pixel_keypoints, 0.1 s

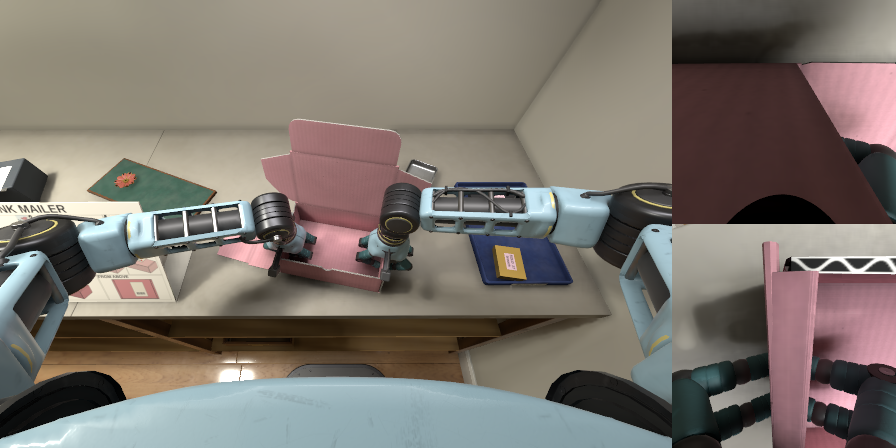R 110 91 644, 0 53 85, -98 -18 11, 4, tips 19 -11 106, 19 10 106, -19 9 106, -19 -11 106. L -108 58 679, 1 32 95, -97 -21 8, 0, tips 19 8 107, 19 -5 106, -19 -5 106, -19 7 107. Base. Head 0 58. Camera 606, 0 -53 -85

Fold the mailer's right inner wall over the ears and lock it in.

R553520500548556501542554499t500506496i500492494m500492494r500510493 L445516506453534506460536505t500490493i500513489m500513488r500485487 B500500500
